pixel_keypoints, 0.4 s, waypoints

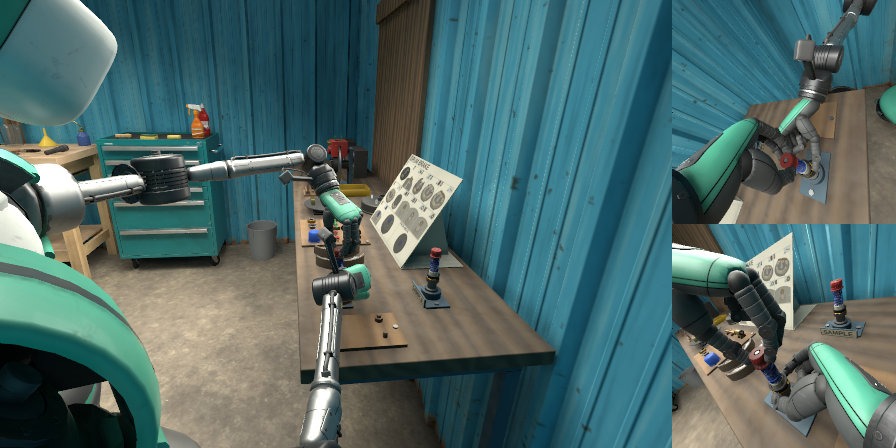R 8 130 850, -40 22 89, 89 -14 44, 14, tips 15 27 124, 16 67 125, 6 45 63, -10 43 56, -22 42 50. L 8 59 829, -2 94 34, -73 -25 63, 15, tips 16 -31 124, 24 -63 125, 6 -61 125, -10 -43 56, -22 -42 51. Camera 475, 2 -94 -35

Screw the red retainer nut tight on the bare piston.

R525572500499580504506578497t501521494i503479494m500500500r500499500l501500500 L504463500495533496511539503t500501500i500498500m500499500r500500500l500500500
